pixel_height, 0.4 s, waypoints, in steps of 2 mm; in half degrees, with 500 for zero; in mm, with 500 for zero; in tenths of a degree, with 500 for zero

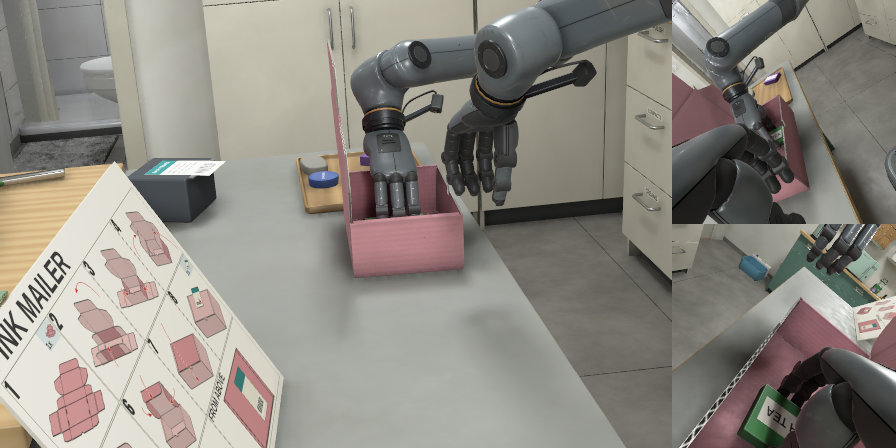R 64 521 1403, 0 100 -1, 5 -1 -100, 49, tips 17 15 124, 27 80 125, 6 80 124, -16 82 121. L 165 405 1189, 0 100 0, 31 0 -95, 31, tips 17 -23 124, 26 -71 124, 6 -71 124, -15 -71 121. Base. Camera 1321, -2 35 94, 100 7 0

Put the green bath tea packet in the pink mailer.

R402220400500500500506t500497500i500503500m500502500r500504500 L489186458500500500501t500500500i500500500m500500500r500500500 B500500500
